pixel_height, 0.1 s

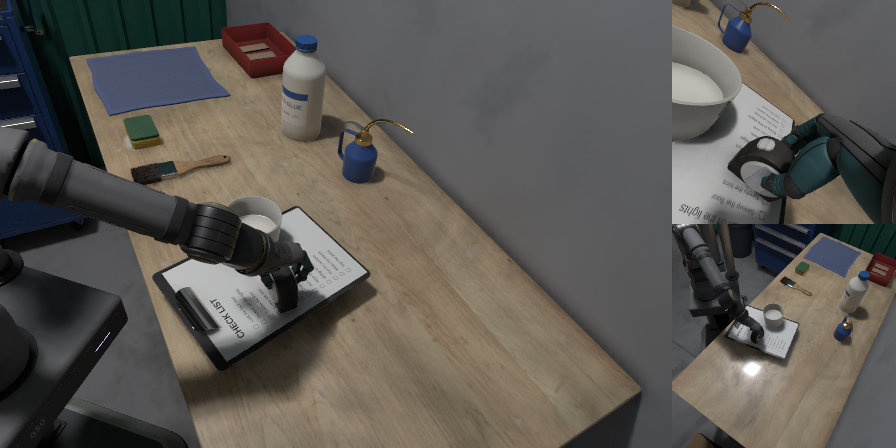R -20 615 486, 1 100 10, 88 -5 46, 27, tips 13 18 104, 18 57 105, 4 57 105. Camera 717, 8 70 71, 99 -11 0

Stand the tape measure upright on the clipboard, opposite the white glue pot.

R283279100499500501486t501520495i499488496m500494498
